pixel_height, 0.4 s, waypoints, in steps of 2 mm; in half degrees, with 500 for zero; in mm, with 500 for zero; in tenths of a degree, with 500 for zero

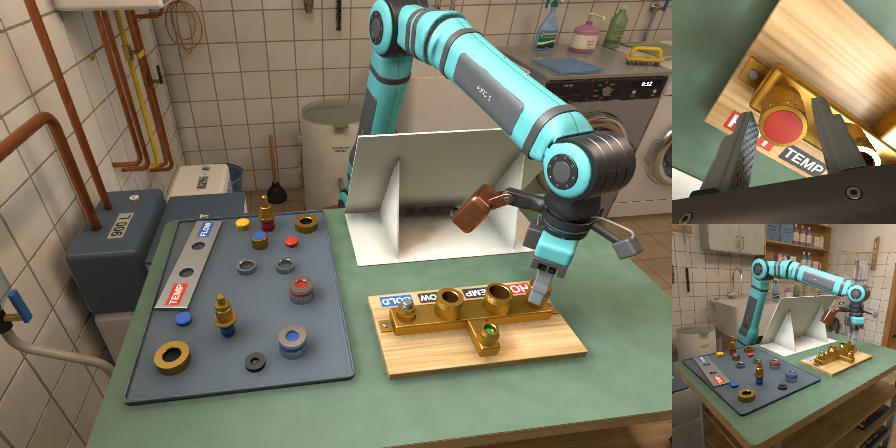R 335 486 502, 0 100 0, -55 0 -83, 43. Base. Camera 1392, 0 58 82, 100 0 0

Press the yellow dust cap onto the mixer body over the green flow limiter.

R542279462 B500500500
